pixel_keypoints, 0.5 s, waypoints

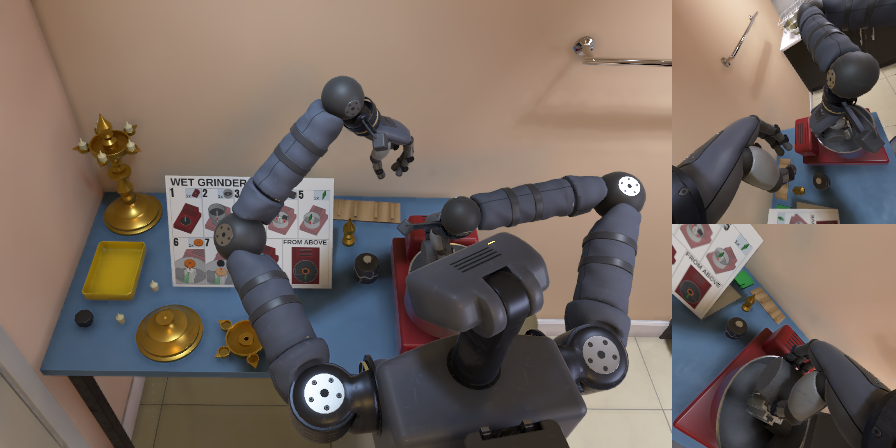R 221 64 1299, 9 74 66, -12 -65 75, 51, tips 15 13 124, 21 79 125, 4 80 126, -13 79 122, -27 75 109. L 106 -106 1167, -3 67 74, -89 31 -32, 20, tips 15 -30 124, 24 -65 125, 6 -65 125, -10 -41 66, -22 -39 59. Base. Camera 1254, 3 -67 -75

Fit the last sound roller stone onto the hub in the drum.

R593505508595580509590554501t502547484i499473494m500484497r501493499l500500500 L558347500542424499562415501t500500500m500500500r500500500l500500499 B500500500
